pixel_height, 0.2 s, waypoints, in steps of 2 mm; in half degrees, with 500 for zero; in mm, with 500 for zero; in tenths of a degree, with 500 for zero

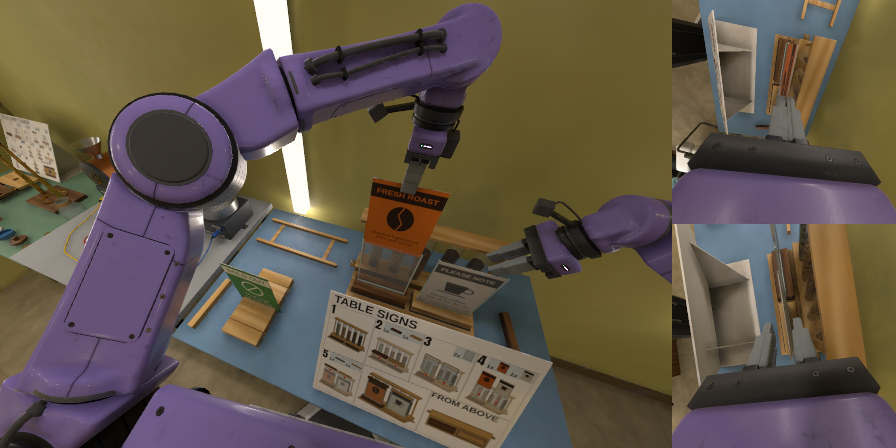R 355 423 274, -52 83 19, 33 -1 94, 26. L 144 270 353, -4 100 2, 34 0 94, 0. Base. Camera 1474, 0 73 68, 100 0 0

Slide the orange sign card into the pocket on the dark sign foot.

R495263526 L407190596500500500499 B500500500
